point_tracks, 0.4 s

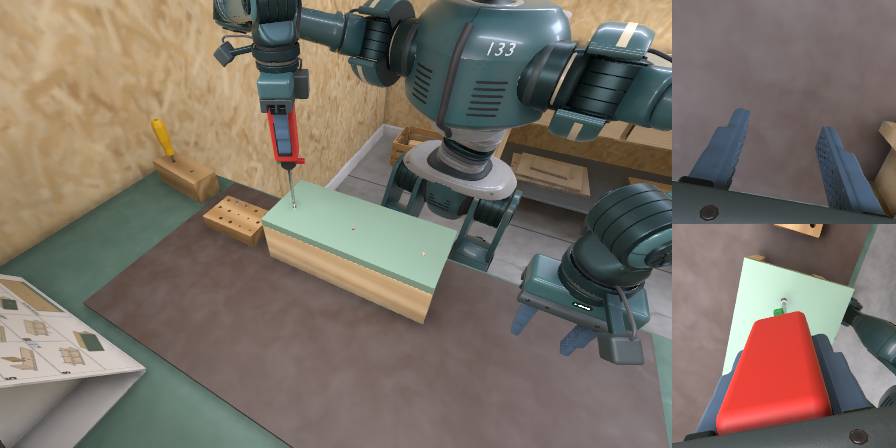R -88 -151 572, 0 71 70, 1 -70 71, 42. L 281 151 441, 2 72 70, -87 -33 36, 51. Base. Camera 1429, -2 -72 -70
0: (276.9, 65.9, 0.488)
1: (283.2, 146.7, 0.550)
2: (287.3, 128.8, 0.594)
10: (587.9, 281.8, 0.357)
11: (513.7, 322.4, 0.454)
12: (570.8, 345.7, 0.429)
base: (0.000, 0.000, 0.000)

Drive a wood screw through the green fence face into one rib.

0: (276.9, 74.8, 0.496)
1: (283.7, 151.9, 0.562)
2: (287.3, 136.6, 0.599)
10: (586.8, 282.3, 0.357)
11: (512.9, 322.8, 0.454)
12: (570.0, 346.0, 0.428)
